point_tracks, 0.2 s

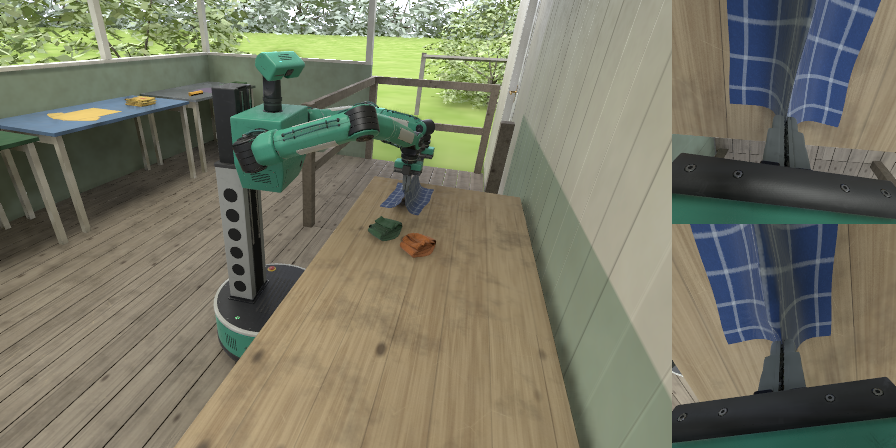R 297 -151 1582, -3 88 47, 92 20 -33, 2. L 400 -257 1802, -3 88 47, -92 -21 33, 2. Base. Camera 1493, 3 -88 -47
0: (408.1, 160.4, 1.525)
1: (402.3, 187.1, 1.586)
2: (407.3, 188.0, 1.578)
10: (421.2, 145.6, 1.746)
11: (415.4, 169.5, 1.806)
12: (419.9, 170.3, 1.799)
base: (0.000, 0.000, 0.000)

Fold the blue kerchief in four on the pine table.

0: (413.3, 150.6, 1.500)
1: (407.3, 178.1, 1.559)
2: (412.0, 178.9, 1.553)
10: (425.9, 137.1, 1.721)
11: (420.1, 161.7, 1.781)
12: (424.2, 162.3, 1.774)
